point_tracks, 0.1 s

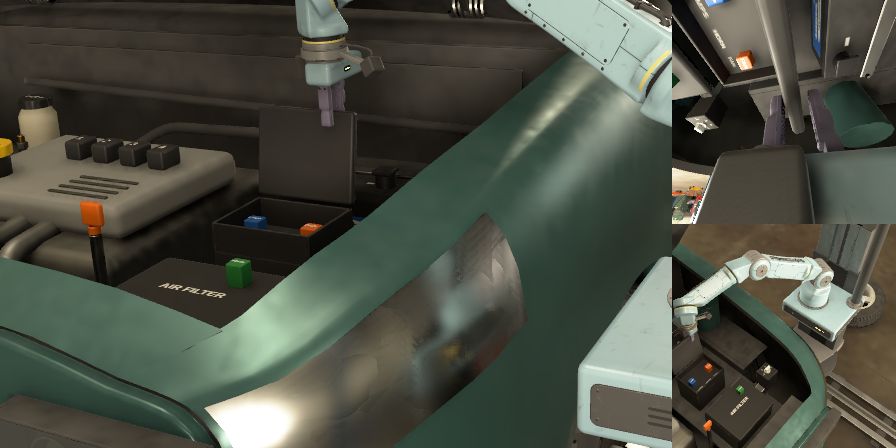R -10 -160 1677, 7 94 34, 49 -33 81, 24. Base. Camera 724, -6 -94 -34
0: (322.5, 36.3, 1.636)
1: (320.9, 119.8, 1.659)
2: (335.4, 112.3, 1.695)
base: (0.000, 0.000, 0.000)

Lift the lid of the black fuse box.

0: (326.7, 35.6, 1.645)
1: (324.3, 118.7, 1.666)
2: (338.7, 111.8, 1.702)
